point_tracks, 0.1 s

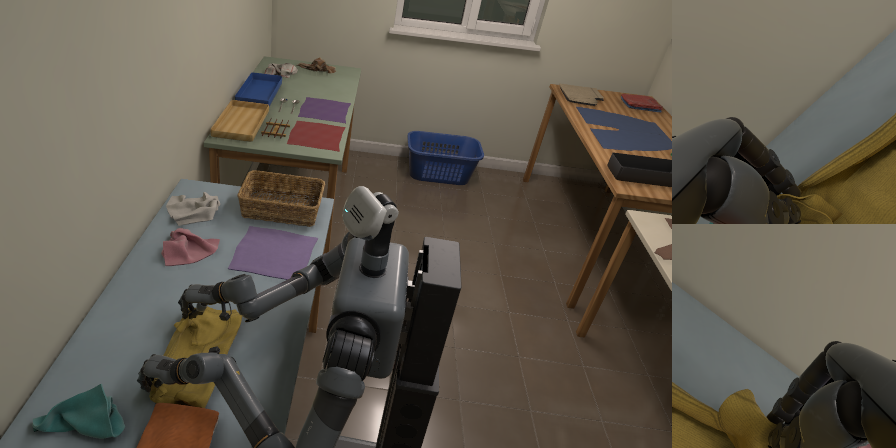R -451 275 1665, -44 68 59, -87 -48 -10, 0, tips 15 38 124, 24 52 125, 6 53 125, -13 48 121. L -490 425 1476, -40 68 61, 86 51 0, 0, tips 16 -38 124, 24 -54 125, 6 -54 126, -13 -48 121. Base. Camera 2098, 9 -82 -57
0: (198.7, 289.4, 1.594)
1: (190.1, 314.7, 1.666)
2: (184.2, 311.7, 1.664)
3: (0.015, 0.038, 0.124)
4: (0.024, 0.052, 0.125)
5: (0.006, 0.053, 0.125)
6: (-0.013, 0.048, 0.121)
10: (163.3, 356.4, 1.402)
11: (157.1, 381.9, 1.475)
12: (150.8, 378.1, 1.476)
13: (0.016, -0.038, 0.124)
14: (0.024, -0.054, 0.125)
15: (0.006, -0.054, 0.126)
16: (-0.013, -0.048, 0.121)
base: (0.000, 0.000, 0.000)

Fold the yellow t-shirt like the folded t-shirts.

0: (207.2, 296.7, 1.601)
1: (195.8, 319.7, 1.673)
2: (190.1, 316.1, 1.671)
3: (0.021, 0.070, 0.109)
4: (0.022, 0.031, 0.117)
5: (0.006, 0.043, 0.120)
10: (168.5, 359.6, 1.404)
11: (159.7, 383.2, 1.478)
12: (153.5, 379.2, 1.477)
13: (0.021, -0.072, 0.108)
14: (0.022, -0.034, 0.116)
15: (0.006, -0.043, 0.120)
16: (-0.012, -0.048, 0.121)
